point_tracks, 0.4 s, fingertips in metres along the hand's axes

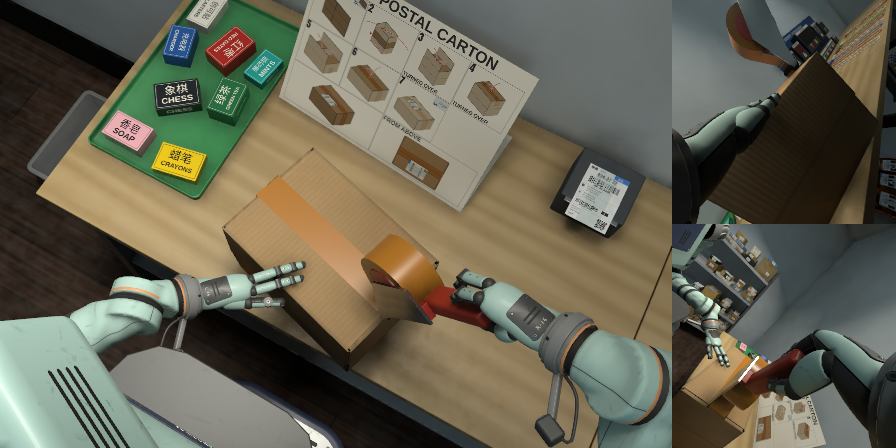R 148 94 812, -34 6 94, -62 -76 -17, 16, tips 11 24 104, 16 52 106, 3 53 105. L -118 112 1117, 40 17 90, -85 44 29, 26, tips 47 -87 63, 22 -121 80, 4 -130 84. Base. Camera 1245, 1 -35 -94
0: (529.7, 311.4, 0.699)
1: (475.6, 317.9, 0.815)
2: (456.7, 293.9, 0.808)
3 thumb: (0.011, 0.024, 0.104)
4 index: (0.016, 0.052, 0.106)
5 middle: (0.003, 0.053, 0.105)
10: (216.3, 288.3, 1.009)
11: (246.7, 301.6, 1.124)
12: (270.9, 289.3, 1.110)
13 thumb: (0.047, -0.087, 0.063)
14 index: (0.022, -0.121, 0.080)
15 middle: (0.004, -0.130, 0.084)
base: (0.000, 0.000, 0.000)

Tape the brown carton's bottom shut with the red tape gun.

0: (576.6, 369.1, 0.714)
1: (496.0, 340.3, 0.820)
2: (488.4, 327.7, 0.811)
3 thumb: (0.013, 0.049, 0.095)
4 index: (0.017, 0.032, 0.097)
5 middle: (0.004, 0.041, 0.099)
10: (218.9, 288.1, 1.014)
11: (250.3, 300.3, 1.127)
12: (266.9, 292.2, 1.119)
14 index: (0.022, -0.111, 0.091)
15 middle: (0.005, -0.121, 0.093)
